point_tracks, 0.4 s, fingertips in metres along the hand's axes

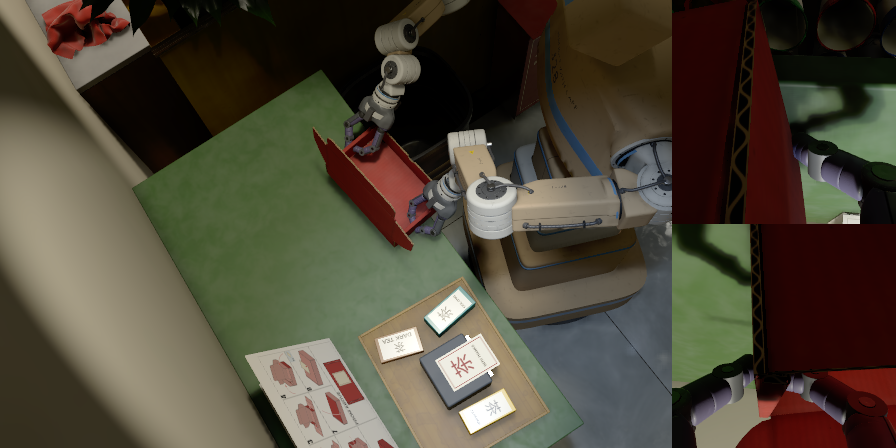R 49 -175 1778, -40 70 58, 69 65 -31, 4, tips 0 -24 146, 0 -3 136. L 190 3 1763, -40 52 76, 55 80 -26, 2, tips 0 11 143, 0 -8 143. Base. Camera 2549, -14 -33 -93
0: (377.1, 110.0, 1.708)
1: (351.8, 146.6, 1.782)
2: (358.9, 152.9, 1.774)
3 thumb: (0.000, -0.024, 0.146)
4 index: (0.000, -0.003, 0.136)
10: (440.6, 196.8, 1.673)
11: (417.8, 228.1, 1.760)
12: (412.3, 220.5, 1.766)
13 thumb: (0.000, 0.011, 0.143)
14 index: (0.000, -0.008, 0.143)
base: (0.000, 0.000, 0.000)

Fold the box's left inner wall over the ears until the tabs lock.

0: (380.3, 117.4, 1.730)
1: (354.3, 151.7, 1.806)
2: (359.5, 157.3, 1.800)
3 thumb: (0.000, 0.011, 0.129)
4 index: (0.000, -0.021, 0.125)
10: (438.6, 193.8, 1.677)
11: (416.9, 226.4, 1.763)
12: (412.2, 219.7, 1.769)
13 thumb: (0.000, -0.016, 0.128)
14 index: (0.000, 0.025, 0.120)
base: (0.000, 0.000, 0.001)
